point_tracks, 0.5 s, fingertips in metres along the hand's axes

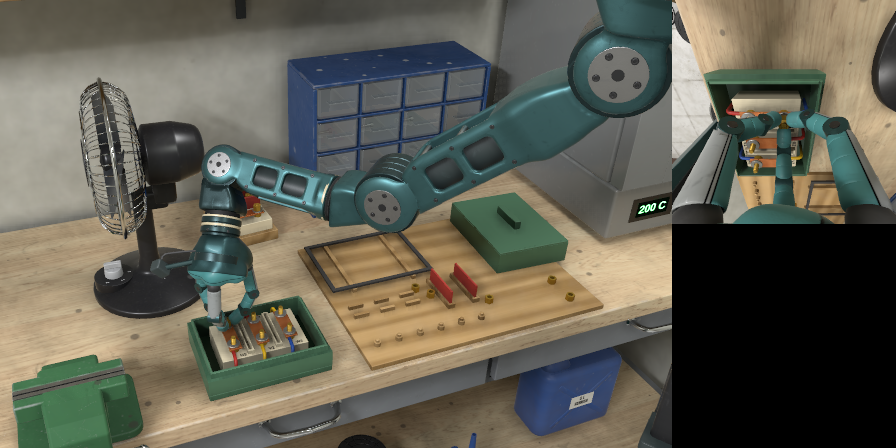R -177 150 1189, -2 85 53, 14 -52 84, 9, tips 0 -13 151, 11 6 150, -12 7 152. Base. Camera 833, 2 -85 -53
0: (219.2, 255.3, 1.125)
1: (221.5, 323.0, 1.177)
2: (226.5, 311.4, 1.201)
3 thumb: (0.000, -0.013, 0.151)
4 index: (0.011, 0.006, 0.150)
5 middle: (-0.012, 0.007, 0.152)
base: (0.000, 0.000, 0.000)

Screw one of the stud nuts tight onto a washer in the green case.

0: (219.2, 255.5, 1.125)
1: (216.3, 322.5, 1.178)
2: (231.6, 312.7, 1.200)
3 thumb: (0.000, -0.015, 0.151)
4 index: (0.012, 0.007, 0.150)
5 middle: (-0.013, 0.007, 0.152)
